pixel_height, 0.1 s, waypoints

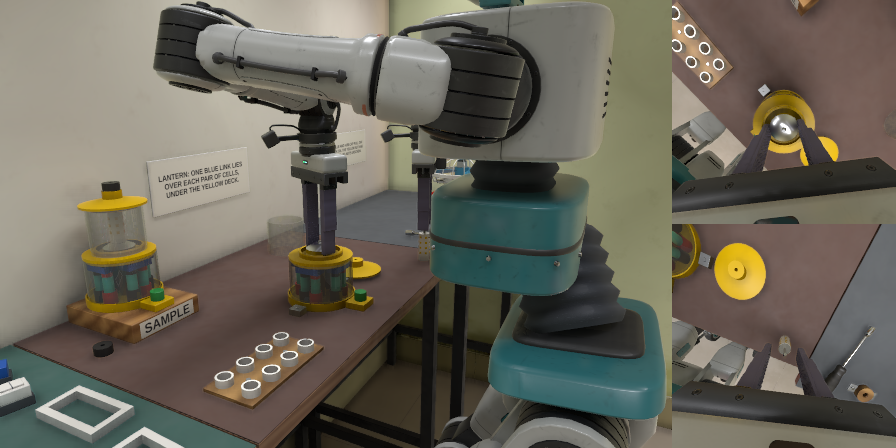R 194 277 1081, 0 100 0, 25 0 97, 47. L -35 259 869, 0 100 0, -50 0 86, 50. Base. Camera 367, -1 25 97, 100 2 0

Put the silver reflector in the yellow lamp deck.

R423233061500501501500 L319242109500501500490 B500500500
